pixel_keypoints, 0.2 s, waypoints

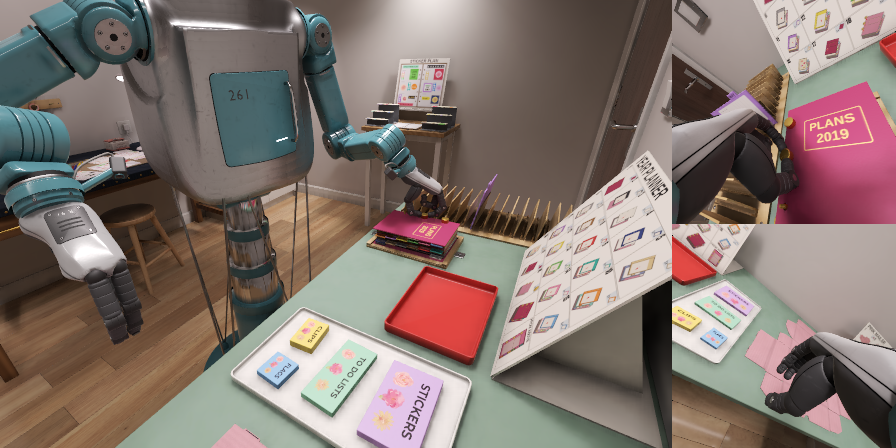R -253 109 393, 2 90 44, 72 29 -63, 33, tips 15 23 124, 21 71 125, 4 71 125. L 231 -16 880, 2 90 44, -100 2 1, 4, tips 17 -32 107, 20 -59 108, 6 -45 63. Base. Camera 427, -2 -90 -44

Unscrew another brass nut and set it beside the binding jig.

R249499499278621503293655496t500500500i500500500m500500500 L591425498584491498590490499t500501500i499500500m500500500 B500500500
